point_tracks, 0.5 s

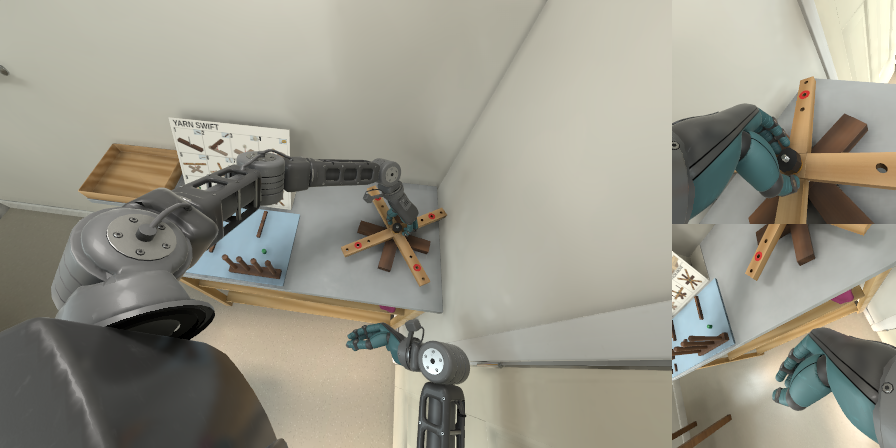R 41 288 646, -94 26 24, 22 -11 97, 10, tips 15 34 125, 21 59 125, 4 59 125, -12 60 122. L 210 8 887, -2 46 89, -81 -53 26, 42, tips 15 -19 124, 24 -78 125, 6 -74 125, -11 -42 59. Base. Head 61 62. Camera 877, 0 -47 -88
0: (400.1, 332.1, 0.617)
1: (350.8, 343.2, 0.631)
2: (352.7, 336.6, 0.660)
3: (0.015, 0.034, 0.125)
4: (0.021, 0.059, 0.125)
5: (0.004, 0.059, 0.125)
6: (-0.012, 0.060, 0.122)
10: (405.9, 207.0, 0.780)
11: (389.0, 220.5, 0.895)
12: (404.8, 230.2, 0.879)
13: (0.015, -0.019, 0.124)
14: (0.024, -0.078, 0.125)
15: (0.006, -0.074, 0.125)
16: (-0.011, -0.042, 0.059)
base: (0.000, 0.000, 0.000)
head: (1.057, 1.081)

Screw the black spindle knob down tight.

0: (400.2, 332.2, 0.617)
1: (350.9, 343.3, 0.631)
2: (352.8, 336.7, 0.660)
3: (0.015, 0.034, 0.124)
4: (0.021, 0.060, 0.125)
6: (-0.013, 0.060, 0.122)
10: (405.6, 207.7, 0.780)
11: (387.6, 226.2, 0.885)
12: (406.1, 225.9, 0.887)
13: (0.015, -0.018, 0.124)
14: (0.024, -0.075, 0.125)
15: (0.007, -0.076, 0.125)
16: (-0.010, -0.040, 0.066)
head: (1.056, 1.081)
